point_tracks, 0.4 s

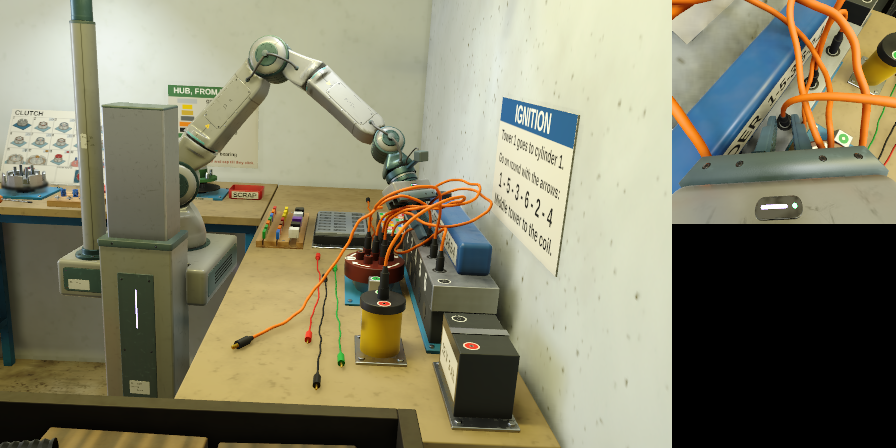R 197 19 1361, 35 89 -29, -79 12 -60, 20. Base. Camera 512, 4 -97 -26
0: (404.0, 183.8, 1.397)
1: (431.4, 230.5, 1.373)
2: (418.5, 232.8, 1.350)
base: (0.000, 0.000, 0.000)

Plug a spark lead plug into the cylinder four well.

0: (395.3, 171.0, 1.416)
1: (421.9, 217.1, 1.394)
2: (409.0, 219.1, 1.370)
